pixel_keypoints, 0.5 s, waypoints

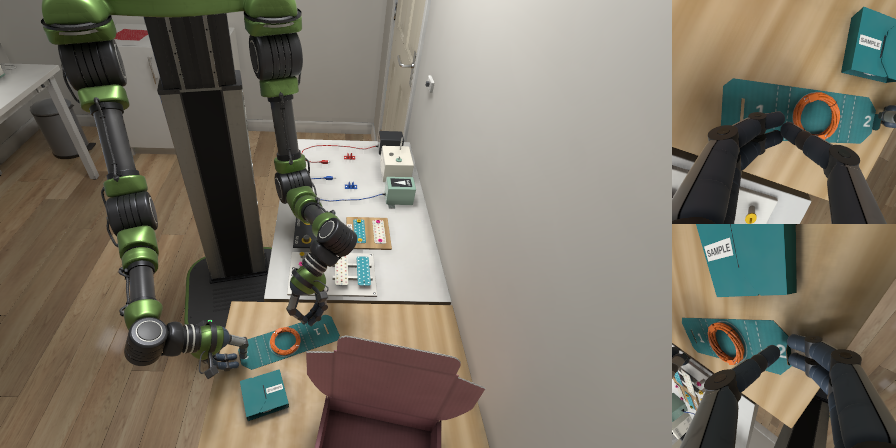R -240 325 965, 38 55 74, -85 52 4, 8, tips 0 -13 146, 12 12 147, -12 12 147. L -76 244 1016, -7 91 41, -90 12 -42, 0, tips 0 5 142, 12 -8 144, -12 -8 144. Base. Camera 1692, 3 -73 -68

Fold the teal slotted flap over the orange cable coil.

R373671500405693500397700500i500500500m500500500 L493587499476640505486639510t500508504i500495503m500495503 B500500500
